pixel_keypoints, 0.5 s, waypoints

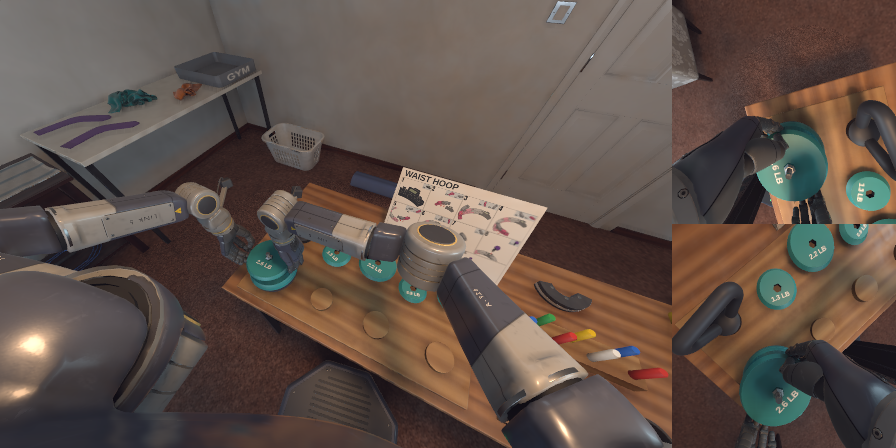R -174 79 672, -67 26 70, 69 56 46, 18, tips 23 78 101, 22 111 122, 4 111 124, -13 111 121, -28 104 102. L -232 70 678, 71 44 55, 70 -37 -61, 18, tips 23 -77 101, 23 -110 122, 5 -110 124, -13 -110 120, -28 -104 102. Base. Camera 736, 0 -62 -78

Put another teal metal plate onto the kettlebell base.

R467532529441540527448547520t500500500i500494503m500498500r500492503l500500500 L385514530425536531421540522t500500500i500505502m499501501r500508502l500500500 B500500500
